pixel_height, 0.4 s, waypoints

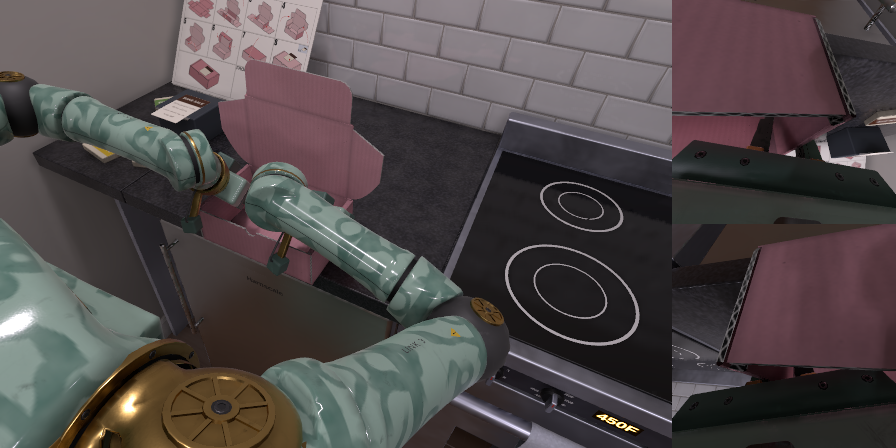R 20 519 521, 42 79 45, -87 21 43, 20. L -177 509 621, 12 78 61, -87 -21 44, 27. Base. Camera 548, 2 68 73, 100 -3 0

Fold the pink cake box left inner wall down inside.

R338237023499500498497 L233194033500499503488 B500500500
